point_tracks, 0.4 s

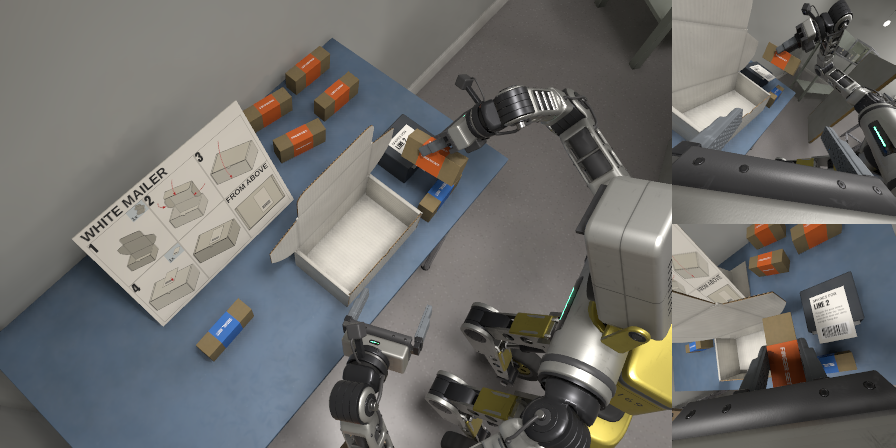R 202 -167 1171, -59 24 77, 59 -52 62, 38. L 109 147 1010, 40 -65 65, 91 21 -34, 110. Base. Camera 1217, 3 -41 -91
0: (475.0, 123.0, 1.079)
1: (423.5, 150.3, 1.153)
2: (436.8, 138.5, 1.189)
10: (371.3, 356.2, 0.931)
11: (429.1, 312.9, 0.987)
12: (361.3, 294.3, 1.032)
base: (0.000, 0.000, 0.000)

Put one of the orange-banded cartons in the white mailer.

0: (433.8, 171.0, 1.062)
1: (393.9, 181.5, 1.162)
2: (399.7, 175.6, 1.170)
10: (371.3, 356.3, 0.931)
11: (429.1, 312.9, 0.987)
12: (361.3, 294.3, 1.032)
